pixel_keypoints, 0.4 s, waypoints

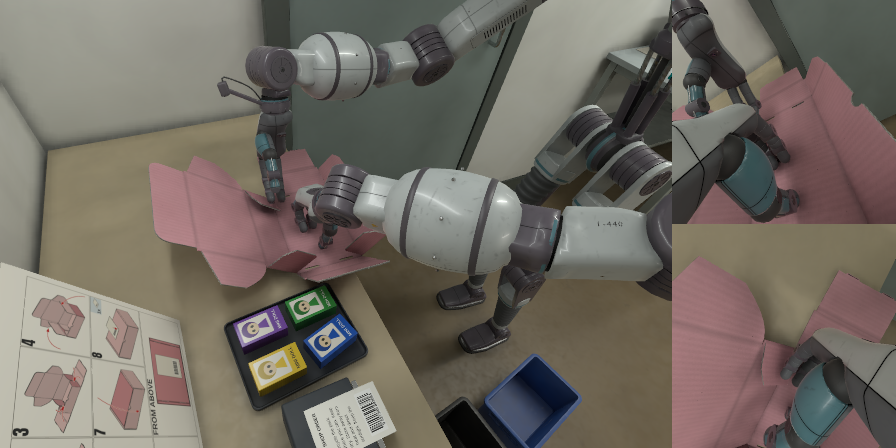R -136 -75 843, 15 98 -14, -17 17 97, 70, tips 21 13 153, 30 103 154, 6 103 154. L -44 19 849, -8 66 74, 52 66 -54, 40, tips 21 -28 153, 30 -88 154, 6 -89 155. Base. Camera 1474, 7 -66 -75

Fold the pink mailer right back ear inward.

R430360511437425507437443514t500500500i500500501m500500500 L483459508487531507473501510t500502501m500500500 B500500500
